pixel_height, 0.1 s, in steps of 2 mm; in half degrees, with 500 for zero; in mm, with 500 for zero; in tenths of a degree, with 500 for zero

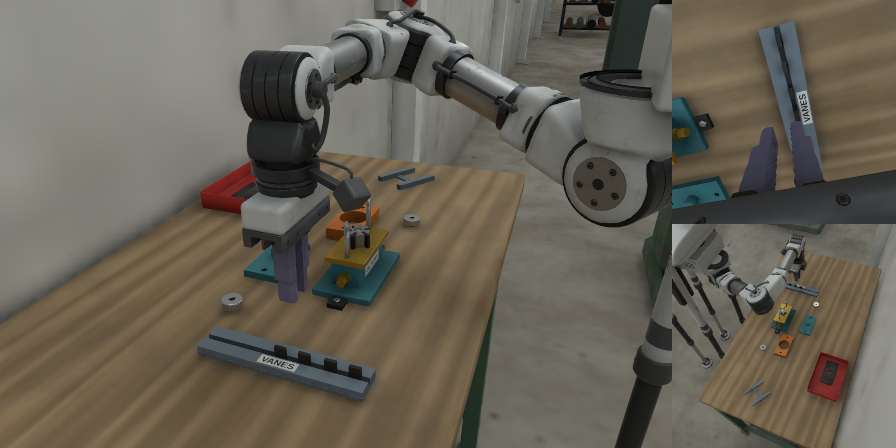R -55 328 522, 0 100 0, -40 0 -91, 15. Base. Camera 1316, -1 43 90, 100 2 0

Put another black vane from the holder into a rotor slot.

R287319475499499500500 B500500500
